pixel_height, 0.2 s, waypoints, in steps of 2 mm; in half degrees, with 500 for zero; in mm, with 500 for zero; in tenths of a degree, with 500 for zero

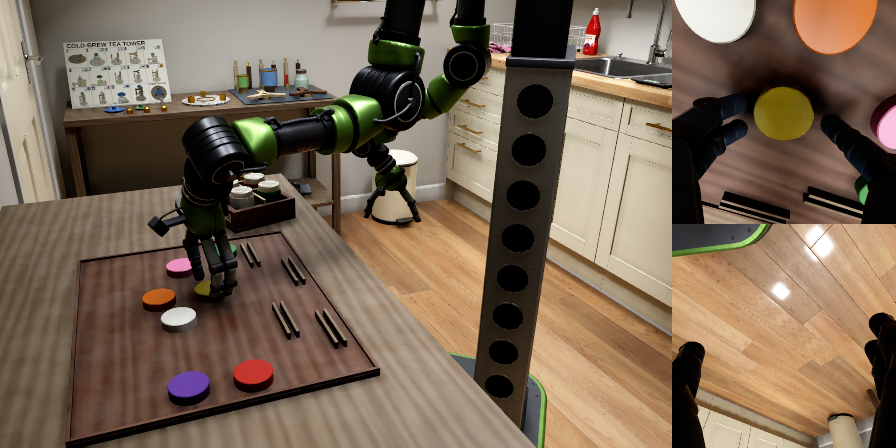R 160 647 1592, 7 99 14, -93 2 36, 126, tips 0 -75 146, 12 74 147, -12 74 147. L -204 454 840, 3 100 -3, -62 4 79, 59, tips 0 39 146, 12 -37 146, -12 -37 146. Base. Camera 1308, 0 39 92, 100 0 0

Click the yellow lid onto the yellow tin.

R391214330i500500500m500500500 L209284423500500500501t500500500i500500500m500500500 B500500500
